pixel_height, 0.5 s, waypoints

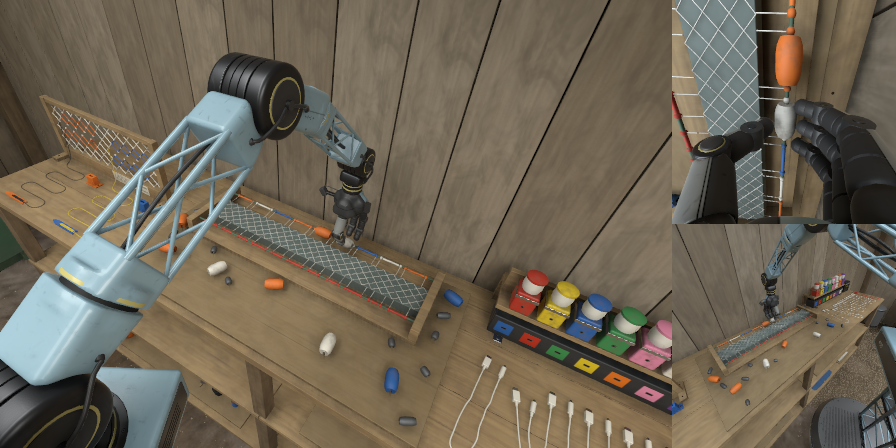R 89 783 868, -2 100 -3, 50 3 87, 30, tips 0 -26 174, 30 22 176, 0 27 178, -30 22 177. Base. Camera 878, 5 65 76, 100 -7 0

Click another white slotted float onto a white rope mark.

R342246131500543500535t500479502i500522502m500517500r500522501 B500500500
